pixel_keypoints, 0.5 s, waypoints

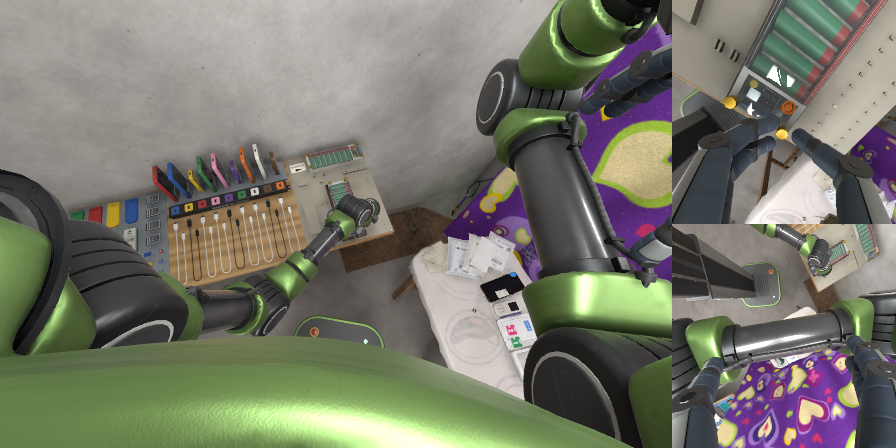R 244 -49 232, 0 41 91, 17 -90 40, 126, tips 0 -75 146, 12 74 147, -12 74 147. L 98 10 991, 0 41 91, 72 -63 29, 15, tips 0 17 146, 12 -16 147, -12 -16 146. Base. Head 10 66. Camera 1814, 0 -41 -91

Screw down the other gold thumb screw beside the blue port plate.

R928167497i500500500m500500500 L530480503529500501524506504t500495500i500504500m500505500 B500500500 E500500
